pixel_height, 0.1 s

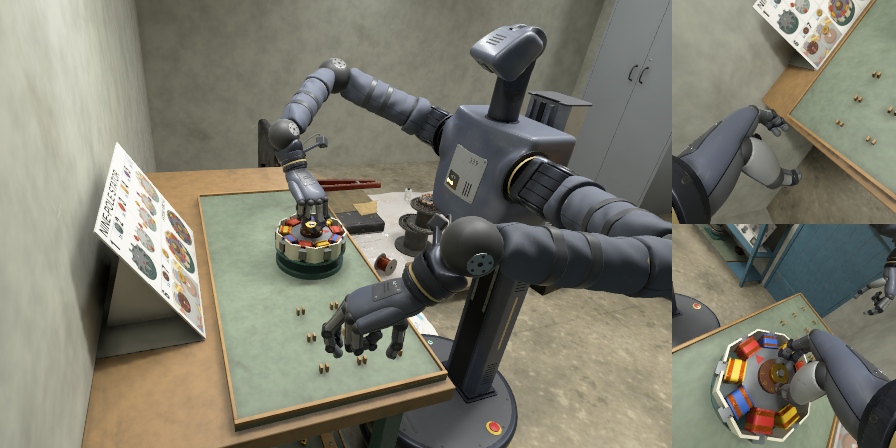R -14 508 906, 1 100 0, 64 0 -77, 21, tips 9 27 124, 25 63 125, 6 63 124, -11 42 56, -22 42 51. L 82 453 456, 0 100 0, 100 0 -5, 62, tips 15 -8 124, 24 -85 125, 6 -85 125, -10 -40 66, -21 -39 60. Base. Camera 628, 4 48 87, 100 -9 0

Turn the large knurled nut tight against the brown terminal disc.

R311223121500500500503t500498500i500502500m500502500r500500500l501499501 L364347175500500500501t500500500i500500500m500500500r500500500l500500499 B500500500
